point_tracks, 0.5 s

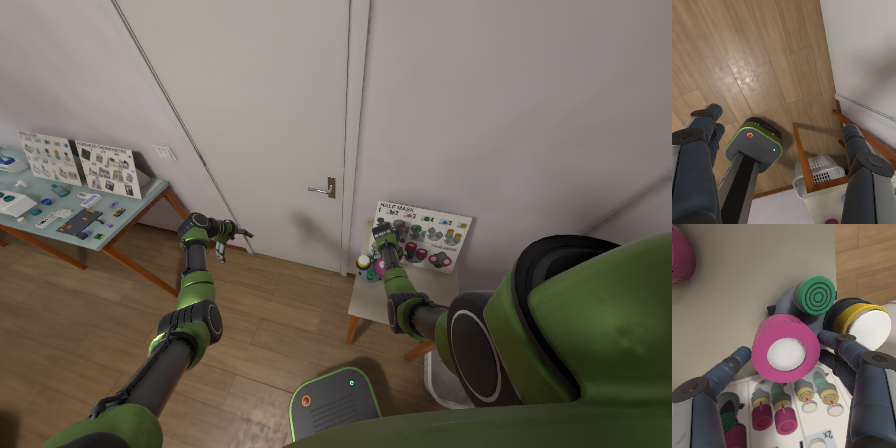R 223 192 1043, -13 57 81, -91 -39 13, 72, tips 0 -45 145, 12 44 146, -12 44 146. L -419 96 943, -1 58 81, 63 -63 46, 126, tips 0 75 145, 12 -74 147, -12 -74 147. Base. Camera 1832, 0 -62 -79
0: (391.4, 252.2, 0.946)
1: (392.2, 268.3, 1.037)
2: (373.6, 260.2, 1.049)
3: (0.000, -0.045, 0.145)
4: (0.012, 0.044, 0.146)
5: (-0.012, 0.044, 0.146)
10: (224.4, 230.0, 0.845)
11: (249.4, 234.5, 0.976)
12: (220.4, 257.9, 0.910)
13: (0.000, 0.075, 0.145)
14: (0.012, -0.074, 0.147)
15: (-0.012, -0.074, 0.147)
base: (0.000, 0.000, 0.000)

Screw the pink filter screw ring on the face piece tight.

0: (391.3, 252.2, 0.946)
1: (391.0, 267.8, 1.038)
2: (374.7, 260.7, 1.049)
3: (0.000, -0.040, 0.145)
4: (0.012, 0.038, 0.146)
5: (-0.012, 0.038, 0.146)
10: (224.5, 229.9, 0.846)
11: (249.5, 234.5, 0.977)
12: (220.5, 257.9, 0.910)
